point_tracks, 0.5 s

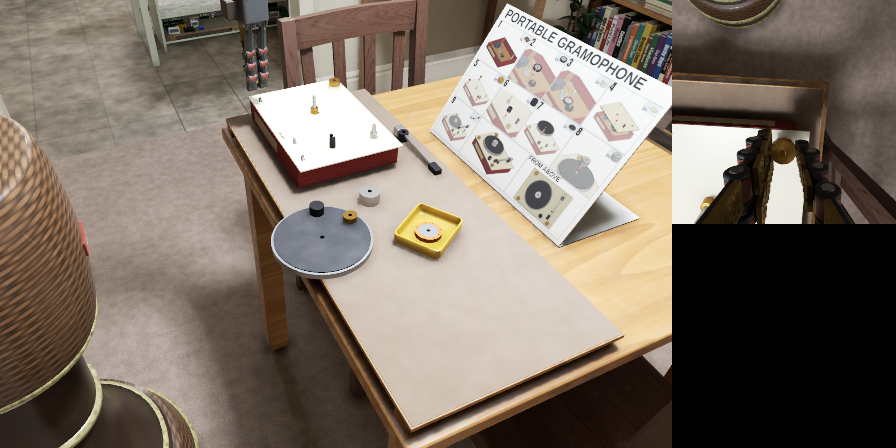R -170 -305 1142, -1 76 65, -50 -57 65, 22. Base. Camera 658, 0 -76 -65
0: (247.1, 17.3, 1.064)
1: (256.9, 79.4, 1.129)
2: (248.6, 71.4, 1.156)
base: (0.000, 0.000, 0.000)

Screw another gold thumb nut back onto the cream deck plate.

0: (252.2, 27.2, 1.080)
1: (260.7, 87.0, 1.148)
2: (254.2, 80.7, 1.170)
